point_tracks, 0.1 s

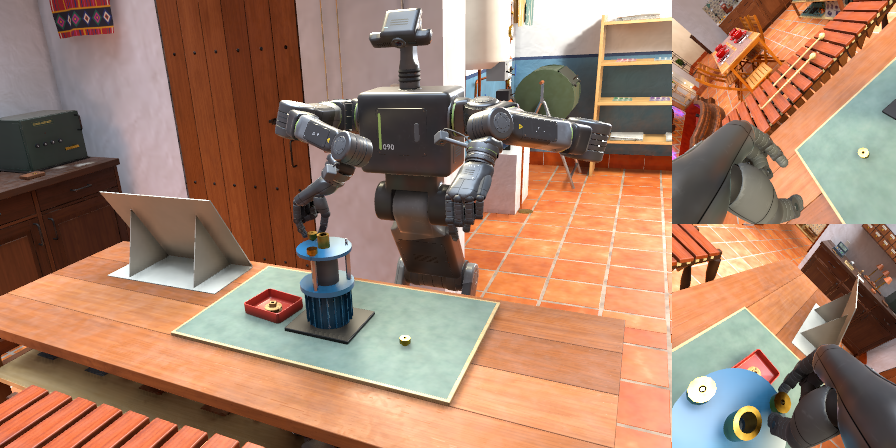R -55 20 1300, 7 94 33, -95 -4 32, 13, tips 14 28 124, 15 67 126, 7 45 62, -10 43 56, -22 42 50. L 255 13 1126, 7 94 33, 60 -31 74, 21, tips 15 -22 124, 15 -72 125, 7 -43 74, -10 -40 66, -21 -39 59. Base. Camera 1519, -7 -94 -33
0: (307.2, 182.2, 1.260)
1: (318.1, 231.8, 1.295)
2: (305.2, 231.1, 1.305)
3: (0.014, 0.028, 0.124)
4: (0.015, 0.067, 0.126)
5: (0.007, 0.045, 0.062)
6: (-0.010, 0.043, 0.056)
7: (-0.022, 0.042, 0.050)
10: (459.8, 172.1, 1.087)
11: (464.1, 226.1, 1.142)
12: (455.4, 232.4, 1.111)
13: (0.015, -0.022, 0.124)
14: (0.015, -0.072, 0.125)
15: (0.007, -0.043, 0.074)
16: (-0.010, -0.040, 0.066)
17: (-0.021, -0.039, 0.059)
base: (0.000, 0.000, 0.000)

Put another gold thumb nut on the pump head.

0: (306.6, 182.1, 1.261)
1: (318.9, 230.2, 1.303)
2: (303.9, 232.3, 1.298)
3: (0.014, 0.024, 0.124)
4: (0.015, 0.067, 0.125)
6: (-0.011, 0.043, 0.055)
10: (459.6, 171.7, 1.087)
11: (463.9, 225.8, 1.142)
12: (455.2, 232.1, 1.112)
13: (0.014, -0.021, 0.125)
14: (0.015, -0.072, 0.126)
